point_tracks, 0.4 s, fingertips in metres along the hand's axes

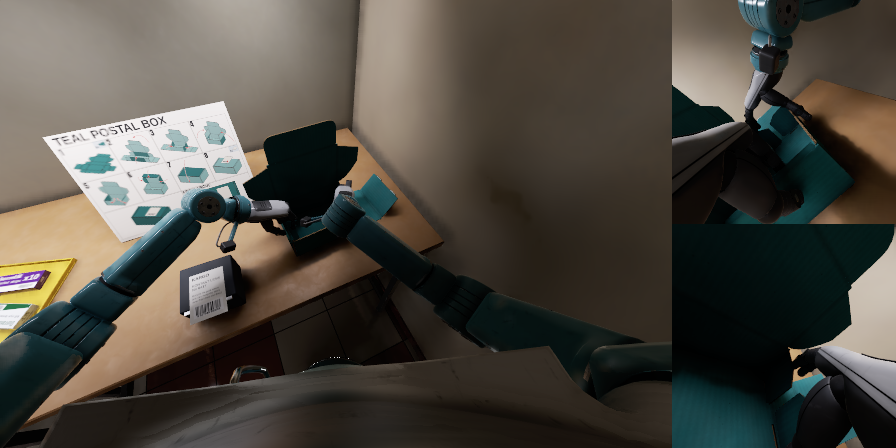R 19 -36 668, 2 40 92, 13 -91 39, 96, tips 15 -27 114, 21 120 115, 4 121 116. L -135 15 623, 19 49 85, -86 51 -10, 6, tips 16 -32 124, 15 -62 125, 7 -45 63. Base. Head -6 54. Camera 1416, 0 -59 -81
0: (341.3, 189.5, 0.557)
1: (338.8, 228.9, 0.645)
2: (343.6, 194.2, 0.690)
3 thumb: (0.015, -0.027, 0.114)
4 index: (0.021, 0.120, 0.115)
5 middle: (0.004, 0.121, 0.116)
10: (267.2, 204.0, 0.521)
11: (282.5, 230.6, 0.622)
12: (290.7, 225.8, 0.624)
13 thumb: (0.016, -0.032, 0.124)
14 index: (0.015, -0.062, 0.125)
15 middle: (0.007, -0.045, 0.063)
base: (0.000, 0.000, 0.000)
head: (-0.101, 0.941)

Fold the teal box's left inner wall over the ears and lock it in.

0: (341.2, 190.3, 0.563)
1: (338.9, 230.0, 0.648)
2: (343.5, 195.8, 0.695)
3 thumb: (0.015, -0.028, 0.113)
4 index: (0.022, 0.115, 0.117)
10: (261.4, 208.5, 0.525)
11: (283.4, 231.0, 0.627)
12: (289.2, 227.0, 0.627)
13 thumb: (0.017, -0.042, 0.121)
14 index: (0.017, -0.053, 0.122)
15 middle: (0.007, -0.043, 0.068)
